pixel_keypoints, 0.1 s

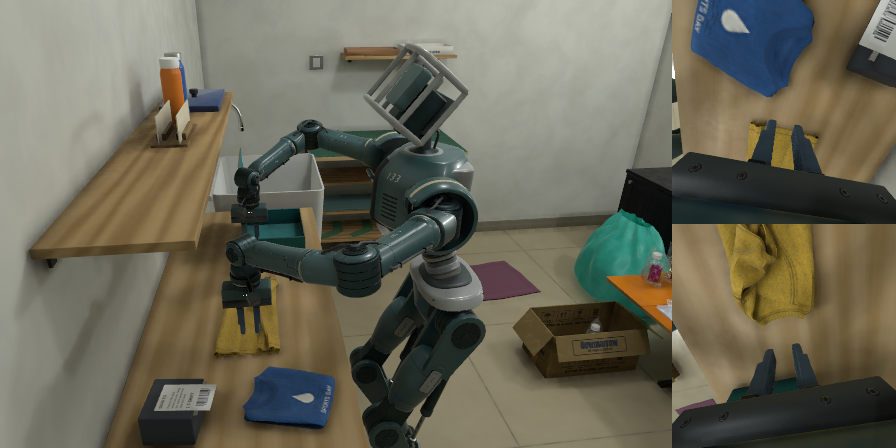R -270 53 1636, -1 91 41, -99 5 -12, 24. L -205 247 1226, 0 91 42, -99 6 -11, 22. Base. Camera 866, 0 -91 -42

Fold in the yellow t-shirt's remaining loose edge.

R413476493424528493405530492 L410588500405654500423652500 B500500500
